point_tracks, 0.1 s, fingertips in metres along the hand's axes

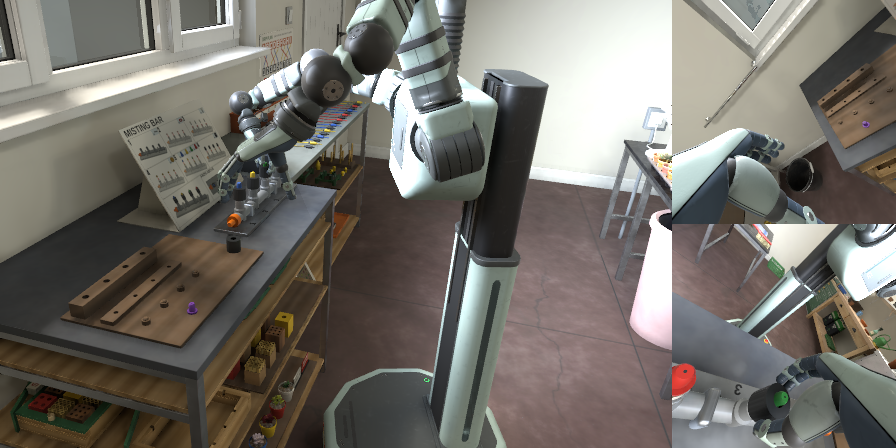R -213 -170 1605, -5 90 43, 69 34 -64, 45, tips 12 11 105, 20 68 105, 5 68 105, -9 34 55. L -118 -48 825, -5 90 43, 100 2 7, 81, tips 13 10 103, 18 -89 104, 3 -89 105, -11 -90 102. Base. Camera 662, 5 -90 -43
0: (263.6, 127.2, 1.554)
1: (257.6, 163.5, 1.626)
2: (270.6, 169.3, 1.585)
3 thumb: (0.012, 0.011, 0.105)
4 index: (0.020, 0.068, 0.105)
5 middle: (0.005, 0.068, 0.105)
6 ring: (-0.009, 0.034, 0.055)
10: (257.1, 115.3, 0.773)
11: (291.0, 192.8, 0.829)
12: (225.3, 191.4, 0.821)
13 thumb: (0.013, 0.010, 0.103)
14 index: (0.018, -0.089, 0.104)
15 middle: (0.003, -0.089, 0.105)
16 ring: (-0.011, -0.090, 0.102)
base: (0.000, 0.000, 0.000)

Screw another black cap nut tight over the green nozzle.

0: (263.6, 127.7, 1.554)
1: (258.0, 163.8, 1.626)
2: (270.5, 169.6, 1.586)
4 index: (0.020, 0.066, 0.106)
5 middle: (0.005, 0.066, 0.105)
10: (256.8, 115.3, 0.774)
11: (290.7, 192.8, 0.829)
12: (225.0, 191.3, 0.821)
